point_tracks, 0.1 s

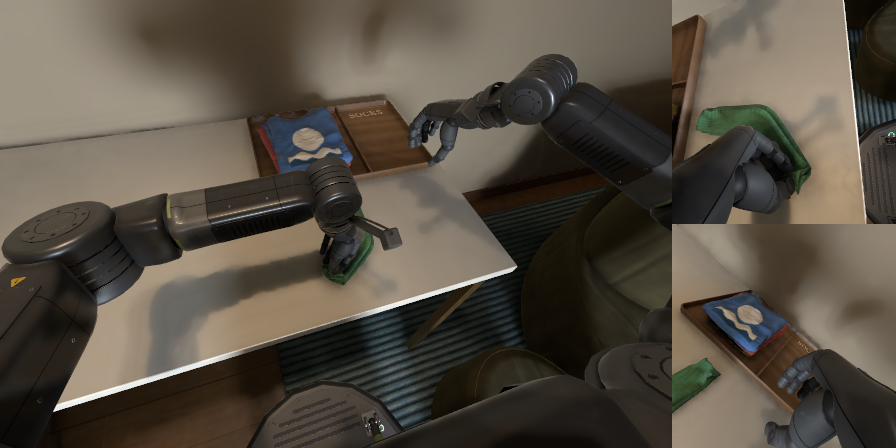R 181 -150 590, -16 55 82, -48 -77 42, 43, tips 15 18 124, 21 76 125, 4 76 125, -13 76 122, -28 79 109. L -2 89 574, -32 81 49, -52 28 -81, 0, tips 15 -43 122, 21 -57 125, 4 -56 124, -12 -53 122, -27 -55 109. Base. Head -17 49. Camera 1325, 5 -60 -80
0: (451.7, 96.6, 0.491)
1: (432.6, 160.3, 0.576)
2: (413.8, 139.9, 0.603)
3: (0.015, 0.018, 0.124)
4: (0.021, 0.076, 0.125)
5: (0.004, 0.076, 0.125)
6: (-0.013, 0.076, 0.122)
7: (-0.028, 0.079, 0.109)
10: (355.6, 218.6, 0.515)
11: (331.4, 269.7, 0.566)
12: (336.7, 265.6, 0.582)
13: (0.015, -0.043, 0.122)
14: (0.021, -0.057, 0.125)
15: (0.004, -0.056, 0.124)
16: (-0.012, -0.053, 0.122)
17: (-0.027, -0.055, 0.109)
base: (0.000, 0.000, 0.000)
head: (-0.301, 0.851)

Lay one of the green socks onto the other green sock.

0: (452.0, 96.7, 0.491)
1: (432.7, 160.2, 0.576)
2: (414.0, 139.9, 0.603)
4: (0.021, 0.075, 0.125)
7: (-0.028, 0.078, 0.109)
10: (359.3, 215.7, 0.528)
11: (332.7, 267.6, 0.569)
12: (337.6, 264.3, 0.586)
13: (0.017, -0.053, 0.118)
14: (0.021, -0.050, 0.123)
15: (0.004, -0.055, 0.123)
